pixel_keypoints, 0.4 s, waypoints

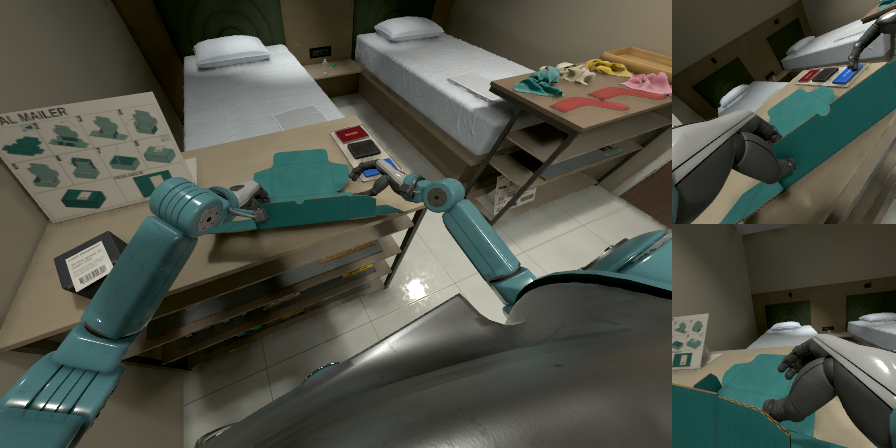R 54 -105 607, -80 29 52, -10 -92 37, 45, tips 15 17 124, 21 77 126, 4 76 125. L -168 -21 540, 20 49 85, 9 85 -51, 2, tips 16 -42 123, 20 -61 124, 5 -57 125. Base. Head -27 53. Camera 563, 0 -60 -80

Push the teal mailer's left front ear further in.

R560413500520453504517429495t500506500i500491500m500492500 L403463502430510506430502499t501482492i500510496m500511495 B500500500
